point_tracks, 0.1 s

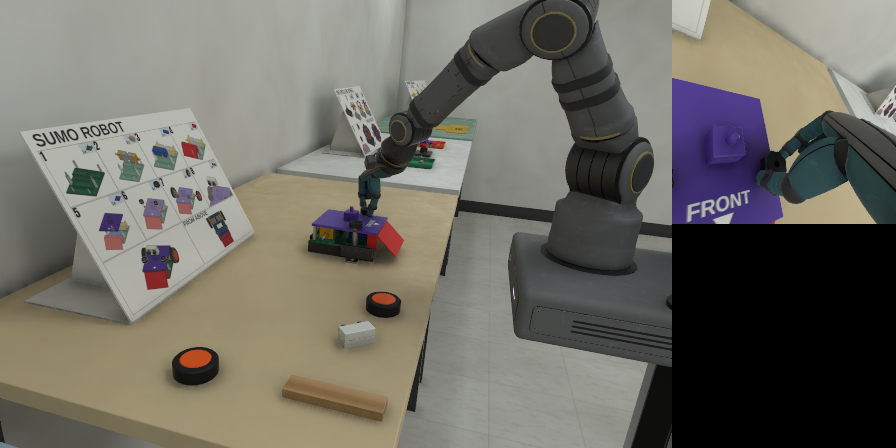R 70 -31 1047, -5 95 30, -45 -29 85, 10, tips 20 24 104, 13 55 105, 6 38 53. Base. Camera 378, 5 -95 -32
0: (371.9, 153.1, 1.010)
1: (371.3, 210.6, 1.034)
2: (364.3, 206.8, 1.060)
3: (0.020, 0.024, 0.104)
4: (0.013, 0.055, 0.105)
5: (0.006, 0.038, 0.053)
base: (0.000, 0.000, 0.000)

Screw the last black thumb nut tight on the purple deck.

0: (369.4, 152.2, 1.006)
1: (365.2, 209.3, 1.034)
2: (365.8, 206.7, 1.053)
3: (0.021, 0.049, 0.094)
4: (0.017, 0.030, 0.095)
